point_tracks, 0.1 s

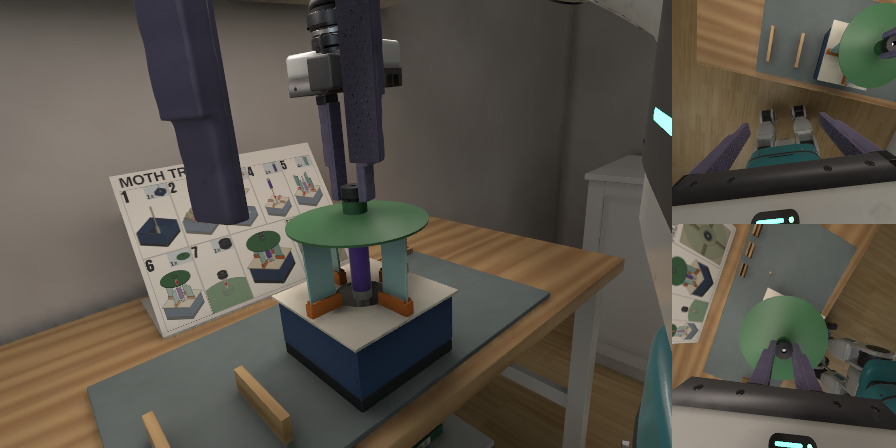R 21 -43 506, 10 95 30, 82 9 -56, 29. L -15 -34 228, 10 95 31, 52 -31 80, 128. Camera 364, -10 -95 -30
0: (342.8, 89.6, 0.470)
1: (336.2, 188.4, 0.520)
2: (368.7, 190.2, 0.493)
10: (278.9, -87.5, 0.191)
11: (367.8, 142.8, 0.287)
12: (208.4, 196.2, 0.169)

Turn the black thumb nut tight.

0: (342.8, 89.5, 0.470)
1: (331.7, 188.1, 0.525)
2: (374.0, 190.5, 0.488)
